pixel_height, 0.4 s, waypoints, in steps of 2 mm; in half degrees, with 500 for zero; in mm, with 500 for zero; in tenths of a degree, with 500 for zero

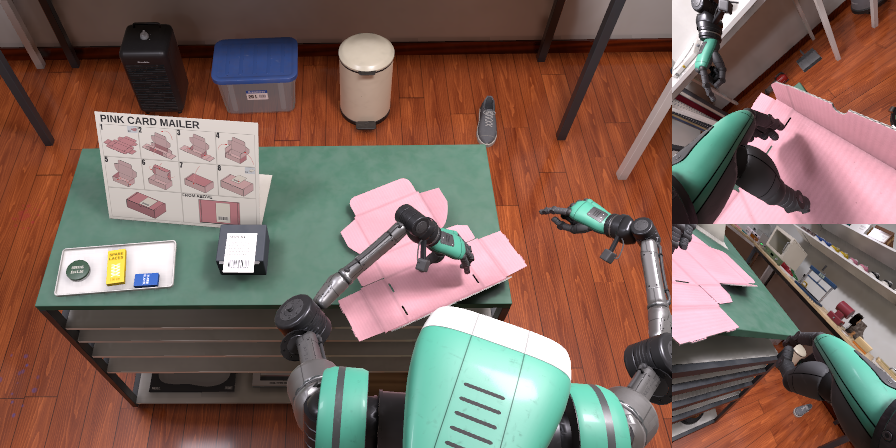R 557 1353 875, -26 93 27, -64 -37 67, 0, tips 33 78 95, 29 110 121, 5 41 64, -10 37 59, -22 37 55. L 240 1341 750, -4 100 1, -100 -4 -1, 92, tips 15 9 124, 21 -103 125, 4 -94 127, -13 -104 122, -28 -102 103. Base. Camera 2237, -2 83 55, 100 2 0

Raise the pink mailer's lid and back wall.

R561227442t500501500i500500500m500500500r500500500l500500501 L445272459504473490504t500501500i500499500m500491498r500500500l500500500 B500500500
